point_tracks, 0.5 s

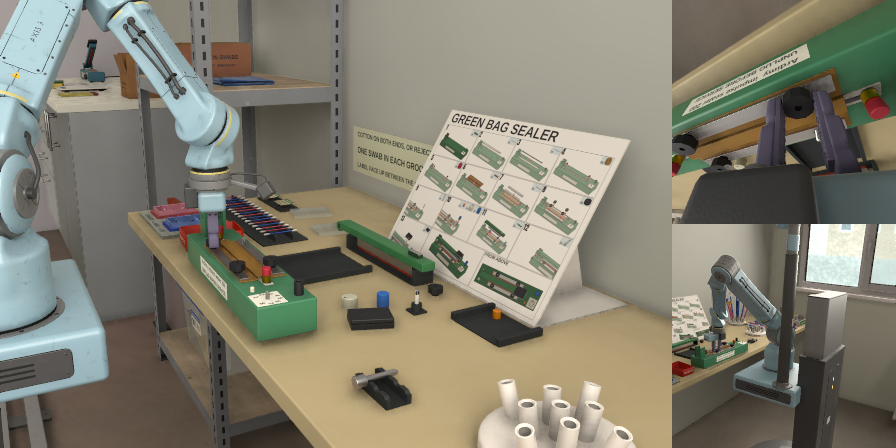R -204 26 1122, 0 96 28, -21 -27 94, 23. Base. Camera 417, 0 -96 -28
0: (209.0, 167.6, 1.088)
1: (213.3, 242.1, 1.102)
2: (212.3, 234.6, 1.142)
base: (0.000, 0.000, 0.000)

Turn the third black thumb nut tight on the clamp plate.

0: (208.9, 166.3, 1.086)
1: (213.2, 242.4, 1.092)
2: (212.2, 232.2, 1.147)
